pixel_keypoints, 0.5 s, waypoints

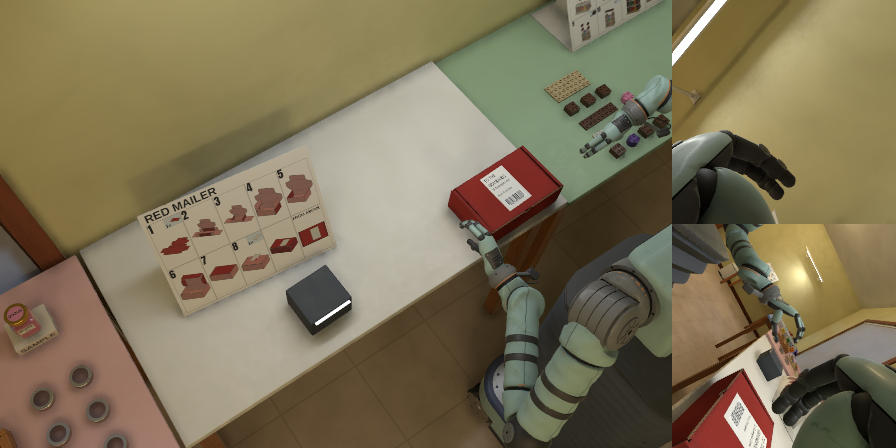R 625 -180 1732, -47 47 75, -69 33 -64, 35, tips 13 15 104, 18 63 105, 3 63 105. L 305 22 1623, -47 -39 79, 30 77 56, 39, tips 12 -14 104, 18 -65 105, 4 -65 105. Base. Camera 2404, -1 -49 -87

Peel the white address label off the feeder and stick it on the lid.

done
